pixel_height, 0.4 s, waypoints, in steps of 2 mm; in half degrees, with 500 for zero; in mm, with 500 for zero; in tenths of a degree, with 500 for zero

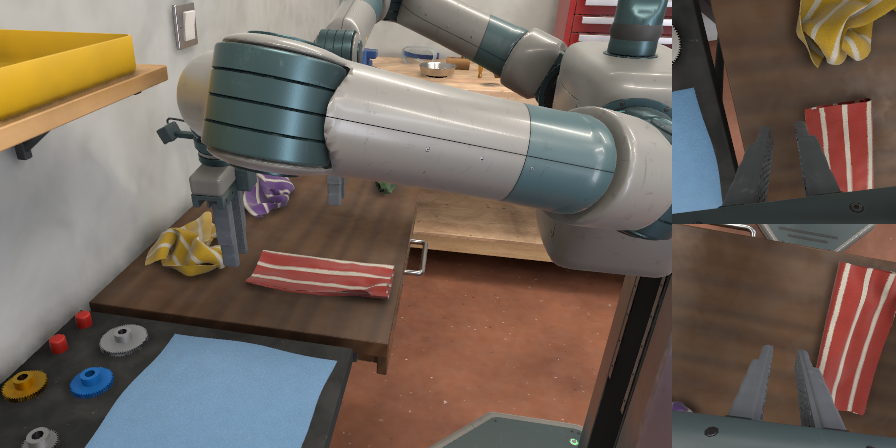R 3 409 942, 0 100 -1, -20 -1 -98, 26. L -159 432 763, 2 99 10, 21 -10 97, 26. Base. Camera 1333, 0 45 89, 100 -1 0

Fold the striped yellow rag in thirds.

R247183466497474518500 L221249450504495516500 B500500500
